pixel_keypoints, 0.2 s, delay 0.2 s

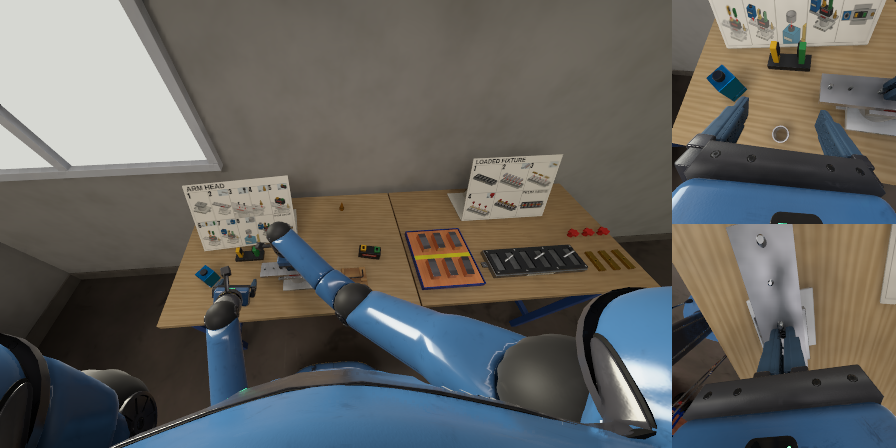R -175 163 869, 0 60 80, -7 -80 60, 8. L -339 208 778, -24 -11 97, 97 7 24, 94. Base. Camera 889, 0 -60 -80

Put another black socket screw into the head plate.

R449538498454568494454554503 L395610500 B500500500
